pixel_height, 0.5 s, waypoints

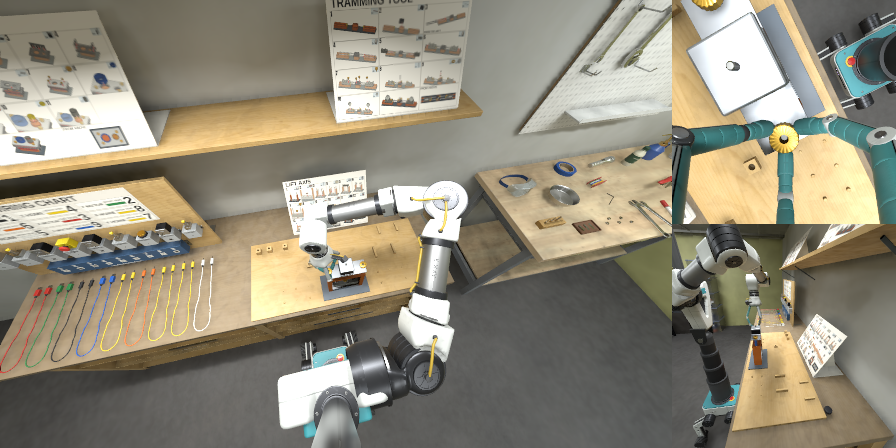R -32 852 321, 12 99 2, -71 10 -69, 22, tips 0 -17 199, 15 8 199, -14 10 198. Base. Camera 1074, 0 84 54, 100 0 0

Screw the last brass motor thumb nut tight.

R327270224501509500486t500515495i476496492m514482493 B500499500
